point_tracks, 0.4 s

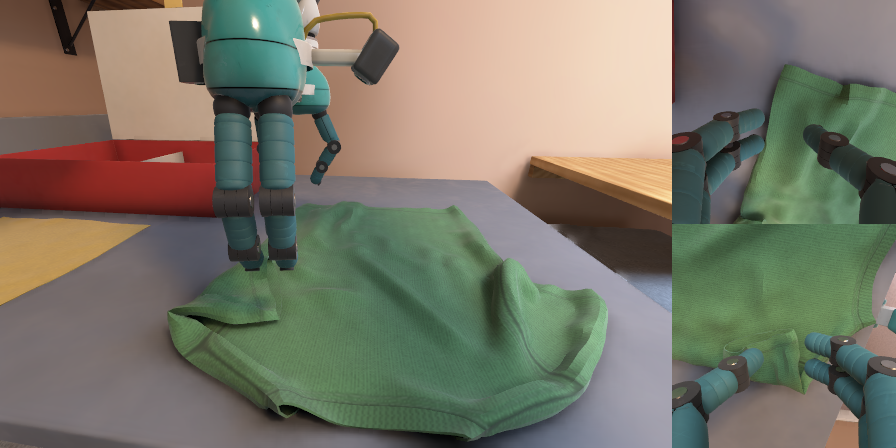R -47 8 220, 0 93 37, 8 36 -93, 32, tips 0 -25 146, 12 24 147, -12 24 146. L -54 -74 445, -1 93 37, 100 -2 6, 30, tips 0 24 145, 12 -23 147, -12 -23 146. Base. Head 8 22. Camera 965, 0 -93 -37
0: (256.3, 48.5, 0.176)
1: (275.3, 220.9, 0.244)
2: (267.2, 249.0, 0.196)
3: (0.000, -0.025, 0.146)
4: (0.012, 0.024, 0.147)
5: (-0.012, 0.024, 0.146)
10: (295.7, 86.3, 0.401)
11: (315.8, 173.7, 0.447)
12: (282.4, 173.9, 0.444)
13: (0.000, 0.024, 0.145)
14: (0.012, -0.023, 0.147)
15: (-0.012, -0.023, 0.146)
base: (0.000, 0.000, 0.000)
head: (0.138, 0.384)

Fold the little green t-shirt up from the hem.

0: (221.9, 89.2, 0.177)
1: (249.7, 248.4, 0.246)
2: (237.8, 283.6, 0.198)
10: (301.6, 105.1, 0.429)
11: (319.8, 186.1, 0.472)
12: (289.1, 185.0, 0.477)
13: (0.000, 0.025, 0.145)
14: (0.012, -0.023, 0.146)
